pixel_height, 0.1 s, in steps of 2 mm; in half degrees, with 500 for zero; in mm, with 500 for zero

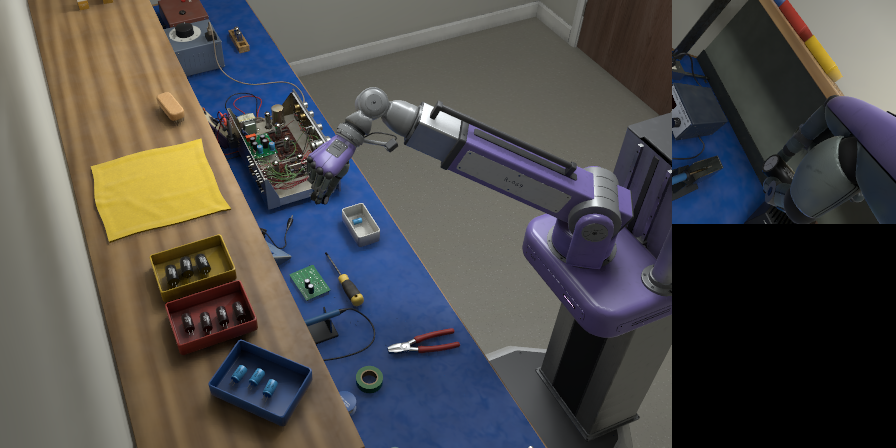R -56 1122 1188, -32 93 -16, -54 -32 -78, 1, tips 16 31 121, 16 63 122, 7 33 70, -8 28 64, -17 31 57. Camera 2378, -2 71 70, 100 2 0

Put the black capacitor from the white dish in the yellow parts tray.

R312192652492518495499t501511497i502489498m500500500r500500499l501500502
